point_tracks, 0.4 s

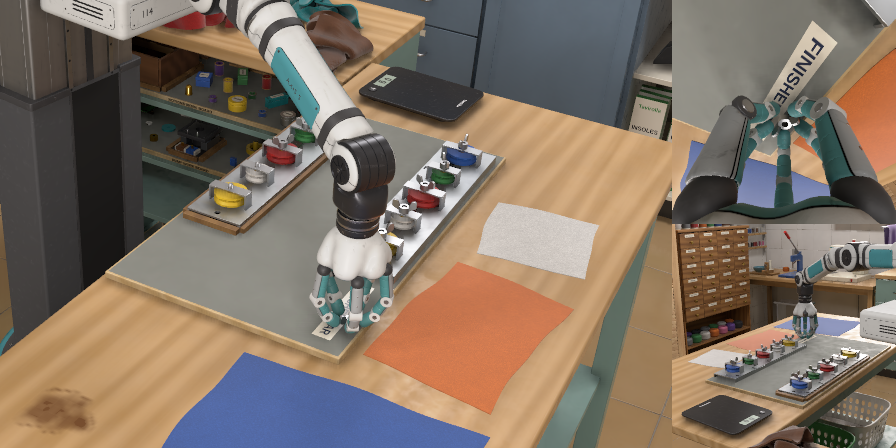R 19 131 1625, -7 84 53, 66 44 -61, 27, tips 0 -22 147, 20 -7 147, 13 18 147, -13 18 147, -21 -7 147. Camera 997, 7 -85 -53
0: (354.6, 244.5, 1.561)
1: (337.5, 305.5, 1.640)
2: (359.3, 321.4, 1.611)
3: (0.000, -0.022, 0.147)
4: (0.020, -0.007, 0.147)
5: (0.013, 0.018, 0.147)
6: (-0.013, 0.018, 0.147)
7: (-0.021, -0.007, 0.147)

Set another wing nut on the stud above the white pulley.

0: (354.5, 244.8, 1.562)
1: (343.2, 310.0, 1.632)
2: (353.2, 317.3, 1.619)
3: (0.000, -0.014, 0.147)
4: (0.012, -0.004, 0.147)
5: (0.009, 0.012, 0.147)
6: (-0.010, 0.013, 0.146)
7: (-0.013, -0.004, 0.147)
